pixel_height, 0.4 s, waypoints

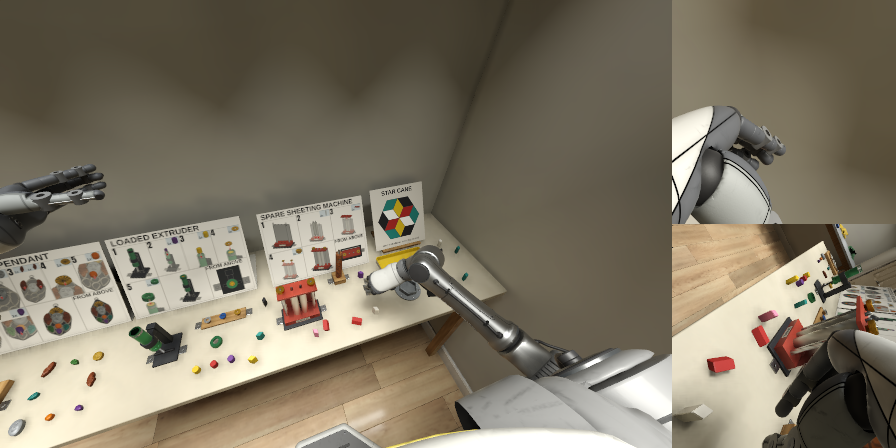R 131 687 422, -15 91 39, -94 0 -35, 9, tips 16 33 134, 17 69 136, 7 47 79, -11 44 70. L -439 213 348, 72 1 69, 69 -12 -72, 104, tips 9 10 133, 25 -112 135, 7 -113 135, -11 -113 131. Base. Camera 800, 0 67 74, 100 0 0

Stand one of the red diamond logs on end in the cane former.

R336314072481519495508t500495500i500504500m500500500r500500502 L088181586 B500500500
